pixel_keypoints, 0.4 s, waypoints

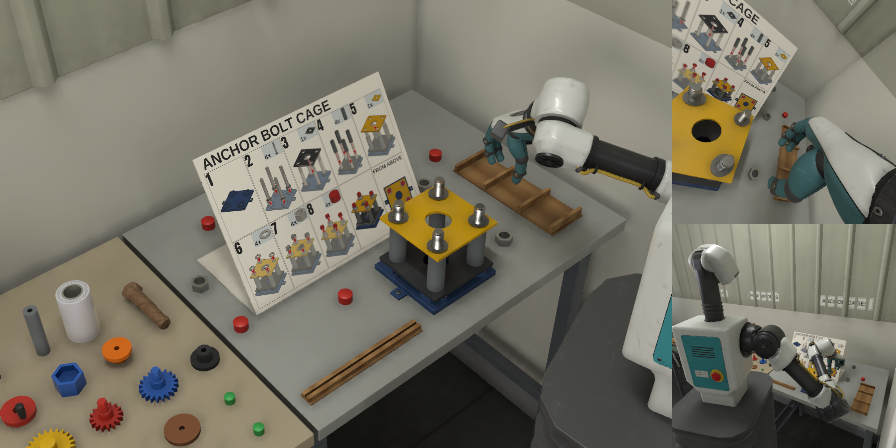R 298 -101 1662, 4 73 69, -44 -60 67, 48, tips 15 16 124, 24 78 125, 6 78 125, -10 40 66, -21 39 60. Base. Camera 1237, -2 -75 -66

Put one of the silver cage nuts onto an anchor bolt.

R674330504680430503656395505t500500500i500500500m500500500r500500499l501500500 B500500500
